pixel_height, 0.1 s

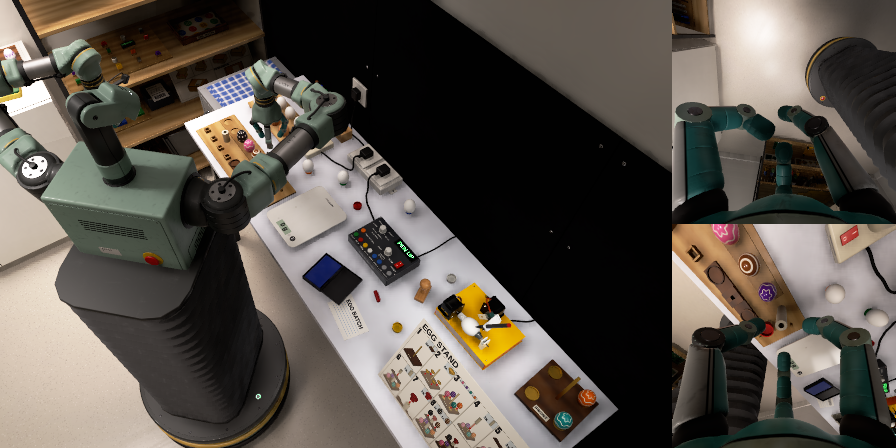R -213 1177 1187, 0 100 -1, 89 -1 -46, 48, tips 0 -32 146, 28 16 146, -28 16 146. L -682 1095 1166, 0 100 0, 98 0 -20, 10, tips 0 0 147, 16 -10 109, -16 -10 108. Base. Camera 1362, 0 81 58, 100 0 0

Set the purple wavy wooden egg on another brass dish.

R263149112501497501499t500500500i500500500m500500500 L113123267500500500501t500500500i500500500m500500500 B500500500
